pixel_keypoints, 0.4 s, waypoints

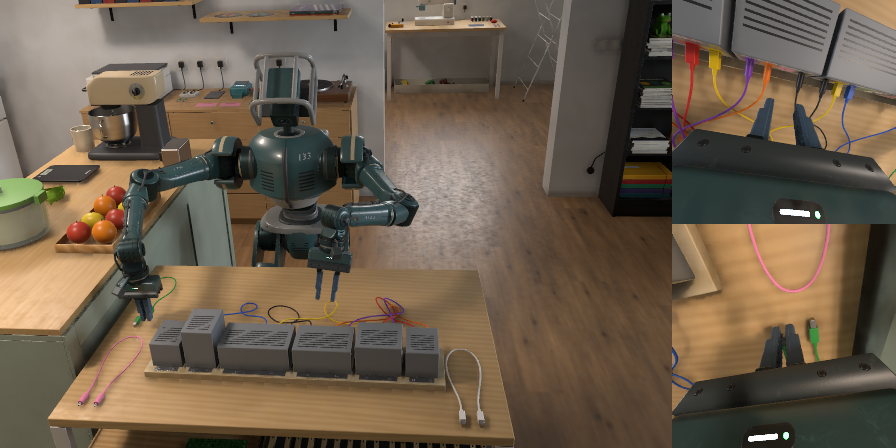R -533 259 1746, 7 90 44, -100 3 9, 7. L -27 187 1625, -12 98 16, -99 -14 6, 28. Base. Camera 1020, -4 -90 -44

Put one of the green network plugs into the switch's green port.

R320552496348602484342605487 L457520544430572534446584538 B500500500
